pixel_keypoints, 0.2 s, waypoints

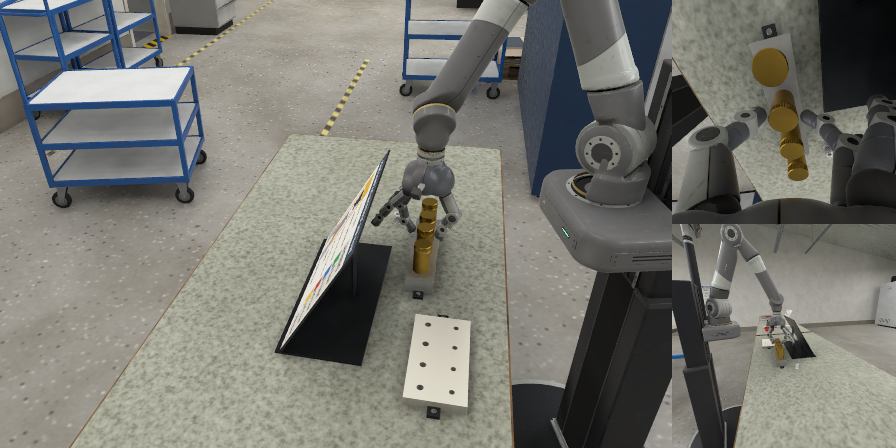R 208 8 1355, 2 84 54, -88 -24 40, 46, tips 0 -36 176, 30 112 167, 0 33 178, -30 112 167. Base. Camera 854, -2 -84 -54

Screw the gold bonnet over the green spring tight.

R591436500603505509572504492t500500500i500512491m500500500r500512491 B499500500
